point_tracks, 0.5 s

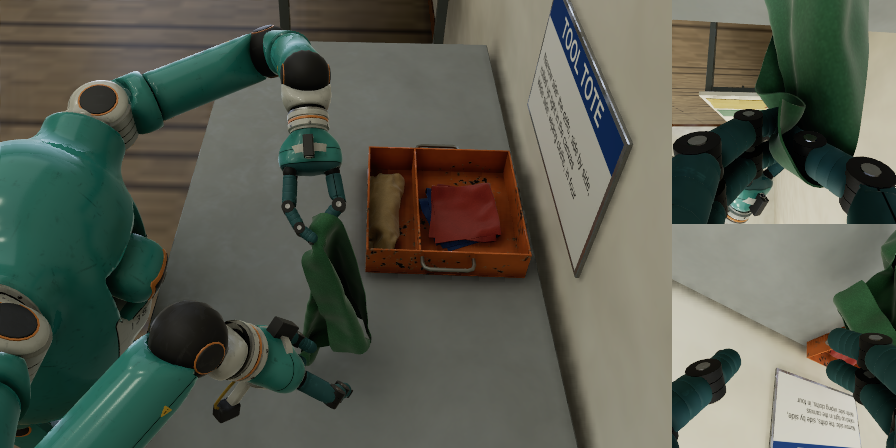R -18 178 800, 50 30 81, -66 -46 59, 56, tips 0 -37 146, 12 36 147, -12 36 147. L -29 13 926, 7 98 -17, 100 -7 -1, 0, tips 0 2 145, 12 -3 146, -12 -4 147. Base. Camera 1022, 0 -70 -71
0: (261.2, 355.9, 0.703)
1: (341.0, 389.2, 0.778)
2: (300.2, 351.9, 0.822)
3: (0.000, -0.037, 0.146)
4: (0.012, 0.036, 0.147)
5: (-0.012, 0.036, 0.147)
10: (309.0, 149.8, 0.946)
11: (321.1, 231.9, 0.926)
12: (306.9, 232.9, 0.926)
13: (0.000, 0.002, 0.145)
14: (0.012, -0.003, 0.146)
15: (-0.012, -0.004, 0.147)
base: (0.000, 0.000, 0.000)

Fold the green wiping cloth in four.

0: (271.2, 415.5, 0.717)
1: (345.5, 404.8, 0.812)
2: (295.5, 375.2, 0.841)
3: (0.000, -0.037, 0.145)
10: (303.5, 132.2, 0.912)
11: (321.3, 217.5, 0.911)
12: (306.5, 219.3, 0.911)
13: (0.000, -0.027, 0.125)
14: (0.012, 0.021, 0.132)
15: (-0.012, 0.022, 0.132)
